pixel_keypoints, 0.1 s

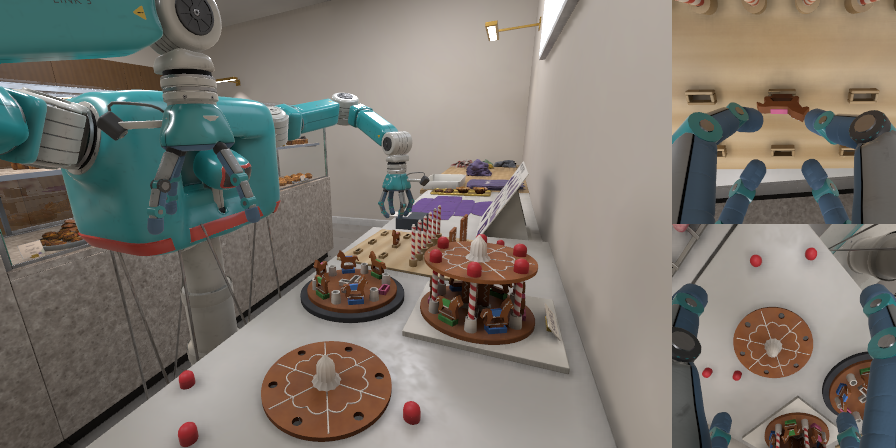R -163 -18 423, 5 96 26, 46 -26 85, 126, tips 0 -73 123, 72 0 123, 0 72 123, -72 0 123. L 189 -33 1037, 4 96 27, 22 25 -94, 44, tips 0 29 123, 29 0 123, 0 -29 123, -29 0 123. Base. Camera 1224, -5 -96 -27

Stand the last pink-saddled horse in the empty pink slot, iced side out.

R357330501 L559426500564486496555478504t500500500i501500500m500501500r499500500 B500500500
